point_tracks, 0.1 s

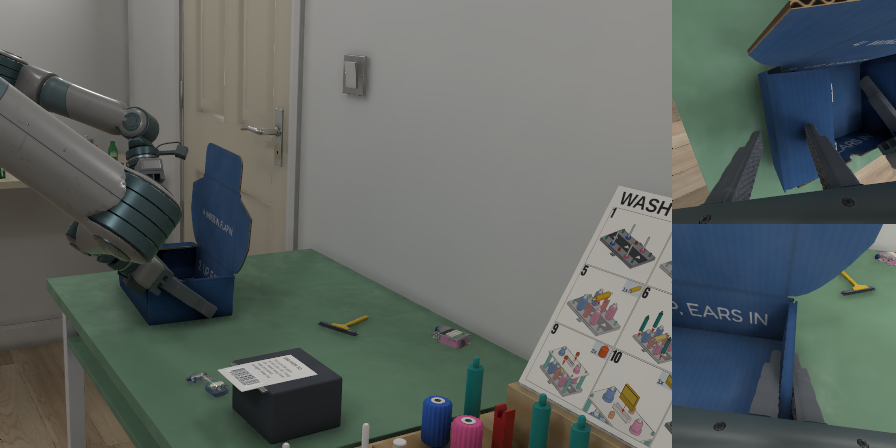R -239 155 1509, 67 56 49, 44 24 -87, 9. L -376 41 1695, 18 96 -20, 42 -25 -87, 55. Base. Camera 1298, 4 -97 -24
0: (155.3, 273.0, 1.450)
1: (203.4, 304.5, 1.521)
2: (208.3, 309.7, 1.496)
10: (146.1, 187.3, 1.719)
11: (157.7, 238.2, 1.662)
12: (149.6, 246.7, 1.728)
base: (0.000, 0.000, 0.000)

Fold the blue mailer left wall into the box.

0: (155.3, 274.5, 1.450)
1: (203.9, 305.7, 1.522)
2: (208.3, 310.6, 1.498)
10: (146.3, 187.8, 1.719)
11: (157.9, 238.9, 1.663)
12: (149.8, 247.2, 1.729)
